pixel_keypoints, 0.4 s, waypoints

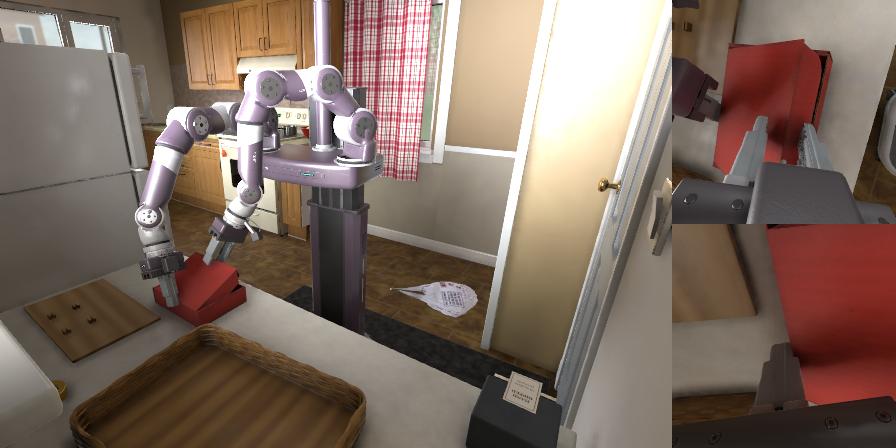R -422 200 920, 23 97 4, 57 -17 81, 0. L -346 102 1017, -49 86 16, 51 13 85, 34. Base. Camera 566, 1 -93 -36

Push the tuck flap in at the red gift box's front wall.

R324547497 L398505498386559493373558501 B500500500
